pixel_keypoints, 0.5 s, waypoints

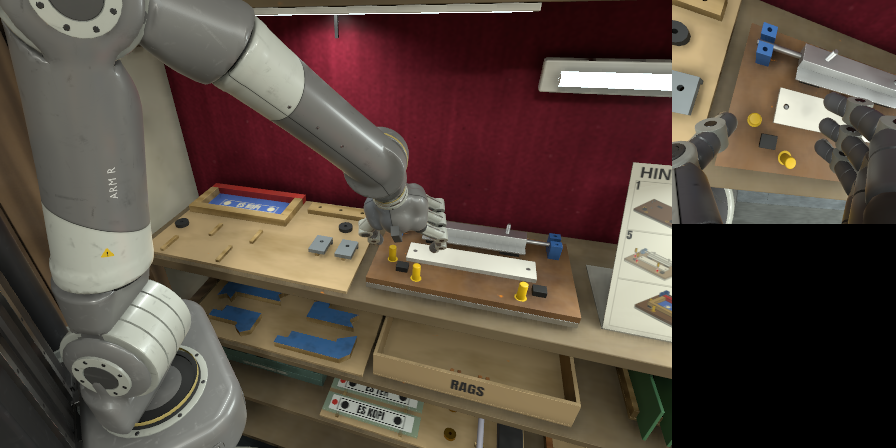R 148 22 827, 32 40 86, 95 -12 -29, 92, tips 0 -65 176, 30 51 178, 0 51 178, -30 50 178. Camera 582, -5 -84 -54

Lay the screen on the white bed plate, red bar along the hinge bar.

R508459575503506552534489588t500521500i500478500m500478500r500480500
